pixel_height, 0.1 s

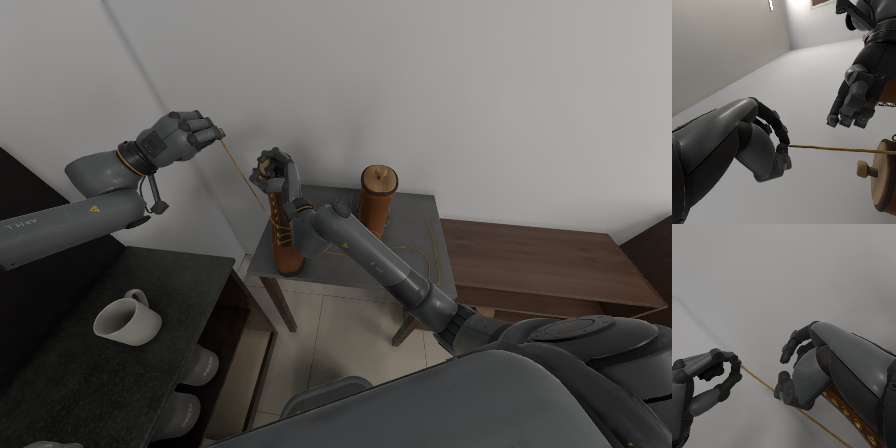R -185 308 440, -93 -13 35, 38 -27 89, 3, tips 17 33 107, 25 61 109, 6 44 75, -13 40 67. L -248 238 455, 50 21 84, -69 68 25, 0, tips 17 -40 108, 24 -51 110, 6 -45 65, -13 -42 58. Base. Camera 631, 0 76 65, 100 0 0

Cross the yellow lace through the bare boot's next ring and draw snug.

R252160332499494507499t500500500i500500500m500500500r500500500 L214115427511503508500t501495497i500505497m500500500r500500501 B500500500
